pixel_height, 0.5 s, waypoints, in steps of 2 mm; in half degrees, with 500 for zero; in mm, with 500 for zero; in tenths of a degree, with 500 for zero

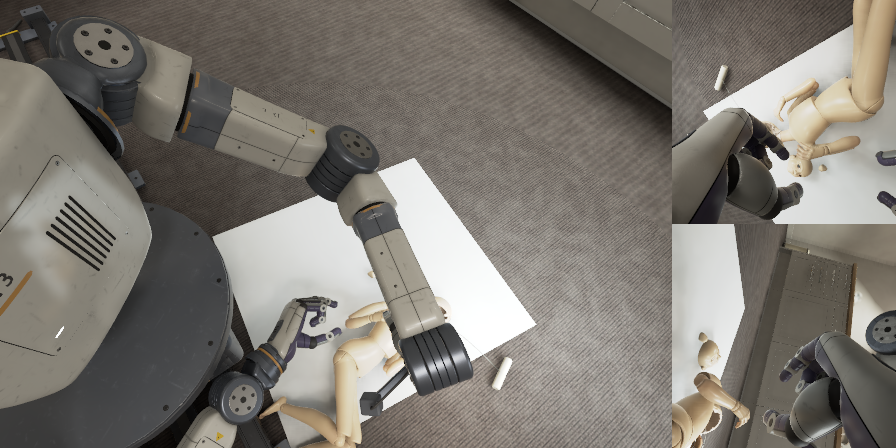R 13 723 193, 89 40 21, -15 -18 97, 21, tips 15 21 124, 15 72 126, 6 43 74, -10 40 66, -21 39 60. L 123 680 170, -30 63 72, -58 -72 38, 16, tips 15 -25 124, 15 -68 125, 6 -43 74, -10 -40 66, -21 -39 60. Base. Camera 908, 2 88 48, 100 -3 0

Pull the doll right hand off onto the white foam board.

R331324065t500500500i500500500m500500500r500500500l500499500 L389331087500500500499t500499500i500500500m500500499l500500500
